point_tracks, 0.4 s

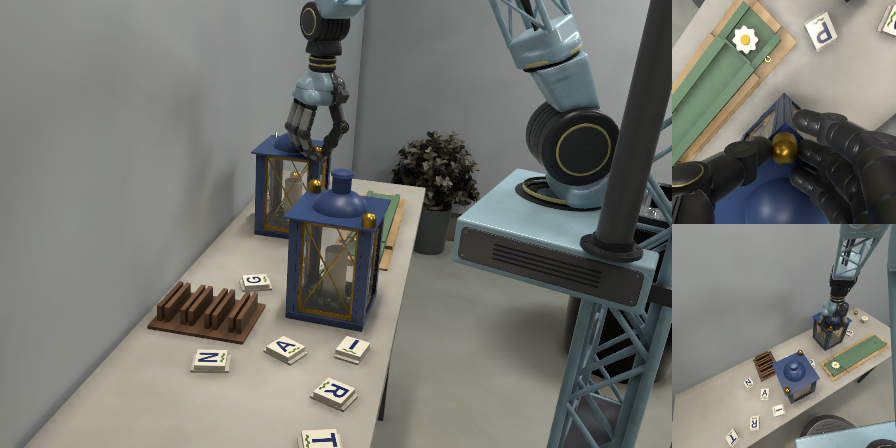R -43 -173 1510, -7 92 38, -87 13 -48, 22, tips 0 -23 176, 30 17 178, 0 22 178, -30 17 178. Camera 651, 7 -92 -38
0: (319.5, 94.5, 1.464)
1: (324.4, 146.2, 1.520)
2: (308.0, 147.7, 1.500)
3: (0.000, -0.023, 0.176)
4: (0.030, 0.017, 0.178)
5: (0.000, 0.022, 0.178)
6: (-0.030, 0.017, 0.178)

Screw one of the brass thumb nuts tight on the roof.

0: (319.4, 95.0, 1.464)
1: (321.8, 147.2, 1.515)
2: (310.6, 147.7, 1.505)
3: (0.000, -0.022, 0.175)
4: (0.030, 0.018, 0.178)
5: (0.000, 0.020, 0.177)
